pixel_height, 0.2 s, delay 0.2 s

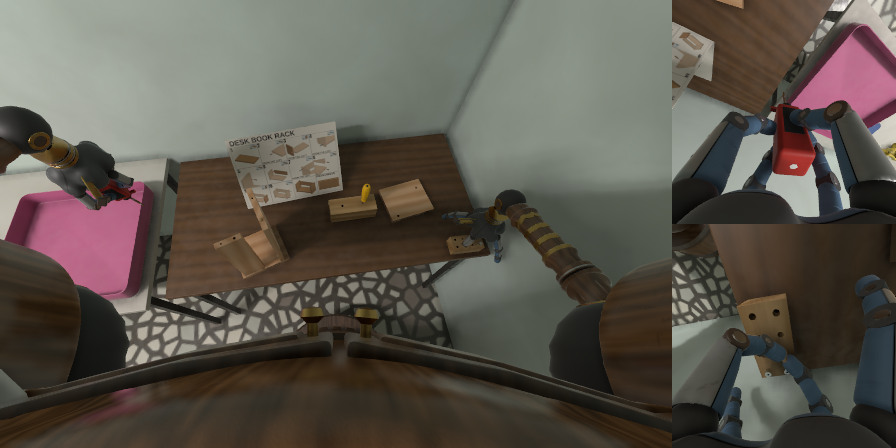R 530 1029 422, 0 100 0, 73 0 68, 1, tips 0 -10 161, 124 0 172, 0 11 162, -124 0 173. L -611 659 421, -17 97 20, -10 18 -98, 31, tips 0 25 176, 15 -12 173, -21 -25 176, -34 13 179. Base. Camera 1078, 0 91 42, 100 0 0

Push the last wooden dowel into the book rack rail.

R470233094501496501499t500519482i491500505m500470470r509500504 L112186420500500500485t505472482i473509480m512540474r556493455 B500500500
